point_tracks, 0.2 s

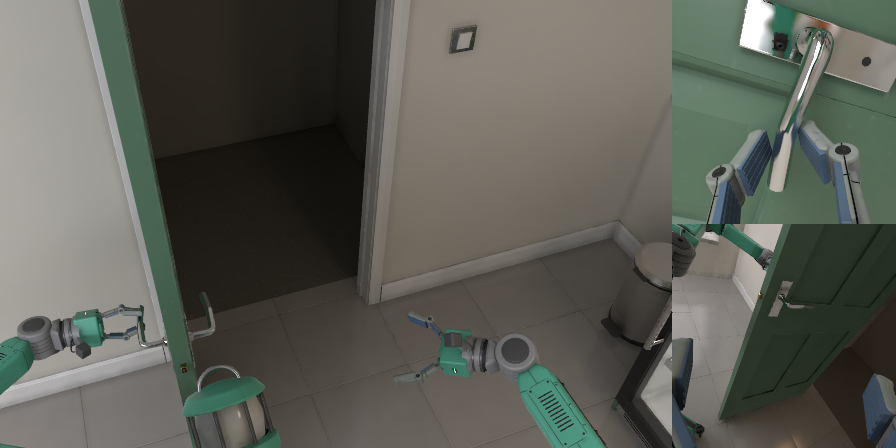R 125 236 1332, -92 -2 39, 26 -78 57, 116. L -446 217 1579, 97 -15 21, 10 96 26, 24. Base. Camera 2281, 2 -72 -69
0: (463.1, 352.3, 1.285)
1: (393.1, 379.0, 1.294)
2: (407.7, 315.9, 1.371)
10: (82.5, 328.9, 1.555)
11: (139.4, 328.0, 1.585)
12: (136.1, 310.1, 1.574)
base: (0.000, 0.000, 0.000)

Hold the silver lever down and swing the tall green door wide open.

0: (463.7, 352.5, 1.286)
1: (393.8, 379.1, 1.294)
2: (408.3, 316.1, 1.371)
10: (81.7, 327.2, 1.553)
11: (137.7, 320.2, 1.582)
12: (135.9, 311.5, 1.577)
base: (-0.002, 0.001, -0.001)
